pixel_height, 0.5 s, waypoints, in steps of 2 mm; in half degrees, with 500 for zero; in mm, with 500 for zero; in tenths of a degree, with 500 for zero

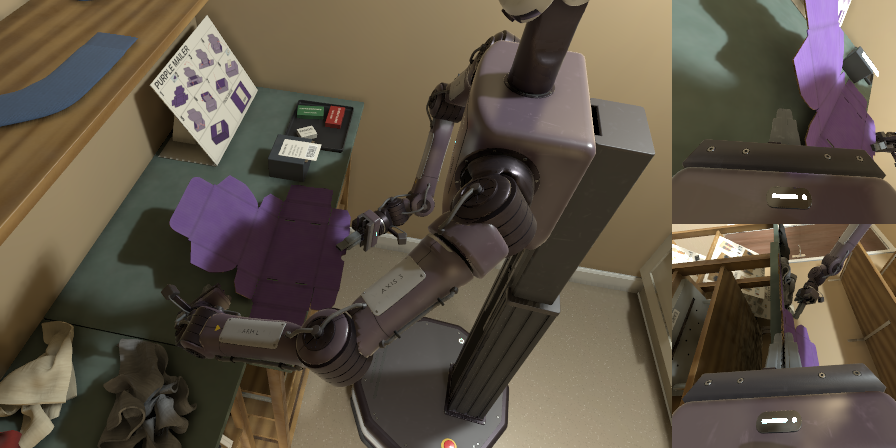R 53 1020 816, -75 0 -66, 0 -100 0, 3. L -262 970 638, -12 52 84, 79 -46 40, 0. Base. Camera 1823, 3 75 66, 100 -4 0

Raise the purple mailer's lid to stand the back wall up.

R340247401500500500497 L219256433523488481500 B500500501
